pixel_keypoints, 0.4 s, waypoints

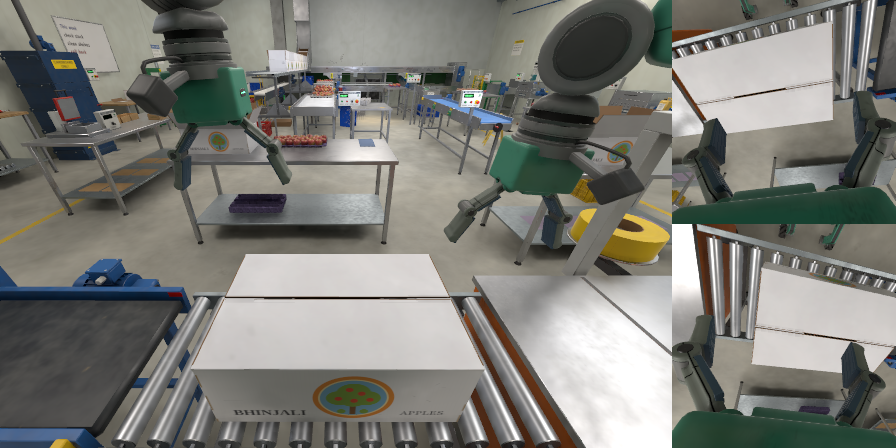R 223 24 359, -7 85 52, -100 -6 -3, 116. L -134 -52 352, 6 85 52, -100 5 2, 116. Base. Head 0 31. Camera 1430, 0 -86 -52

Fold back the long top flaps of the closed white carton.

R726463669680565650646546639 L317398661344519649400490627 B500500500
